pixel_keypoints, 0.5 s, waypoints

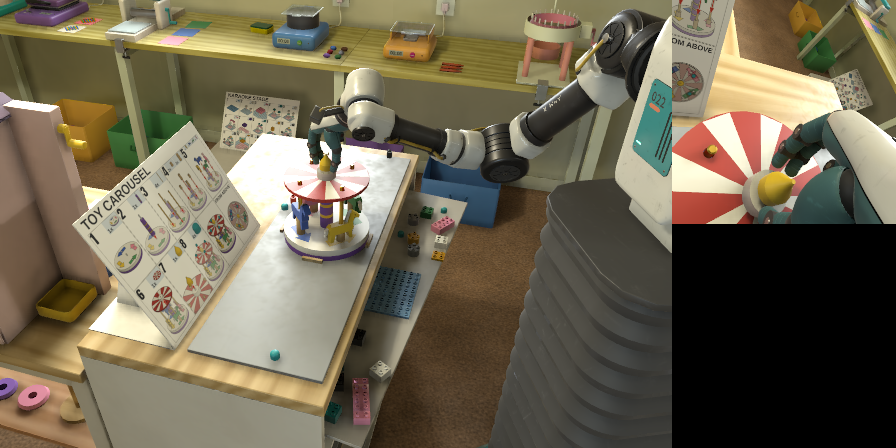R -22 -136 1305, 0 81 58, -62 -46 64, 36, tips 16 21 124, 23 72 126, 6 72 125, -10 41 66, -22 40 58. Base. Camera 1652, 0 -81 -58

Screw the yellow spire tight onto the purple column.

R489331499503405515476407483t500500500i501501500m500500500r500500500l501500501 B500500500
